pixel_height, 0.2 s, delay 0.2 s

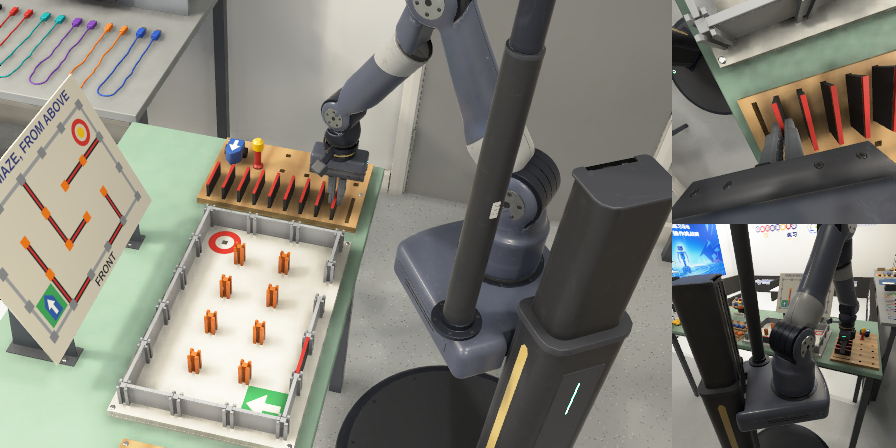R 77 1141 1297, 0 100 0, -98 0 21, 6. Base. Camera 1168, 5 68 73, 100 -7 0

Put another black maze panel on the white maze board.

R335195033500500500495 B500500500
